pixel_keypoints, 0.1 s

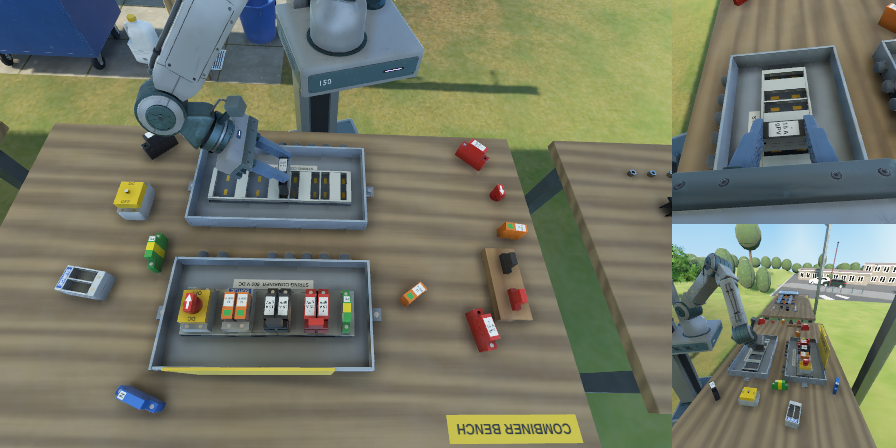R -106 -115 638, 73 30 61, 1 90 -45, 41. Base. Camera 606, 5 -45 -89

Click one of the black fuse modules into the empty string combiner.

R388373507446400502444431509 B500500500
